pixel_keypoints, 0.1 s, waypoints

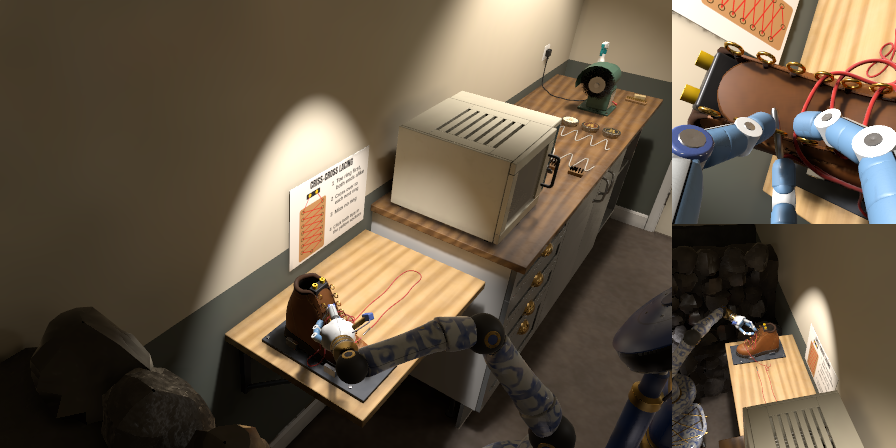R -16 246 1571, -20 -30 93, 8 94 33, 25, tips 0 -15 147, 14 8 147, -26 15 147. Base. Camera 2038, 5 -84 -54

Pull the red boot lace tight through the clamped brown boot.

R504667500492625501494648500t500500500i500500500m500499500 B500500500
